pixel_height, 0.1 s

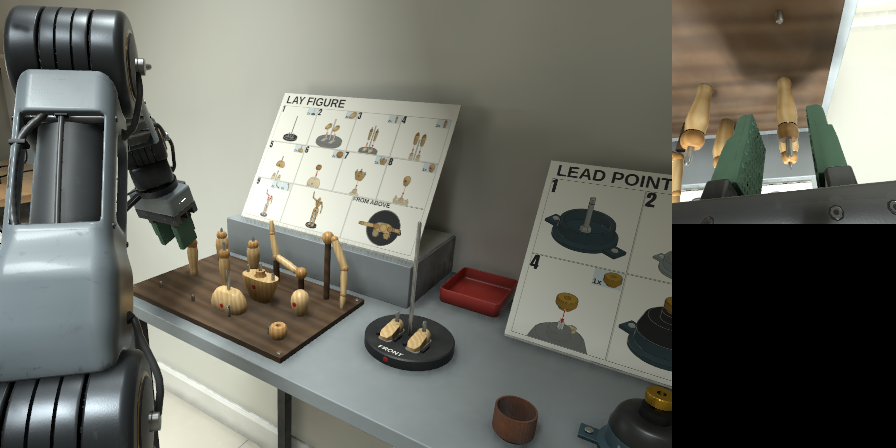R -281 298 825, 16 94 30, -89 1 46, 35. Base. Camera 387, 1 31 95, 100 -3 0

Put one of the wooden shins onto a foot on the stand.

R183237083500488500500 B500500500
